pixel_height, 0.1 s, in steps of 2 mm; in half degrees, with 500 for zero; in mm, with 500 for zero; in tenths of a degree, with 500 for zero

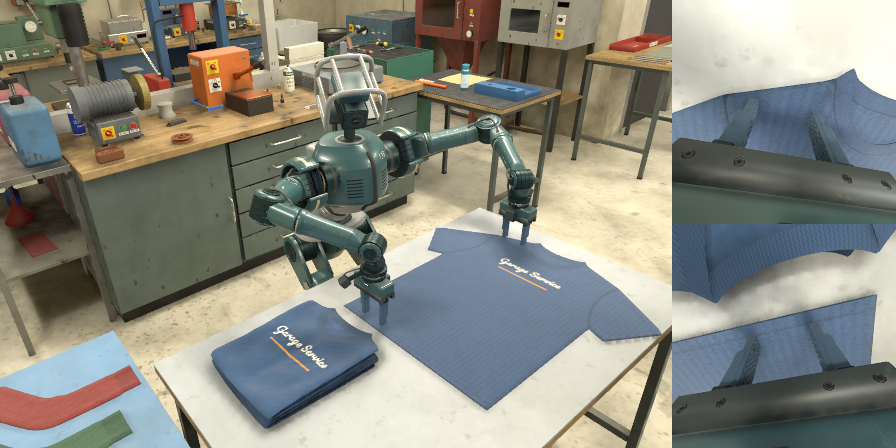R 66 898 1140, 1 100 -1, -61 1 80, 59. L 555 900 1523, 1 100 0, 61 0 -79, 59. Base. Camera 1724, -2 48 88, 100 4 0

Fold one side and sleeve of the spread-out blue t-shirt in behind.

R373313412 L513237411
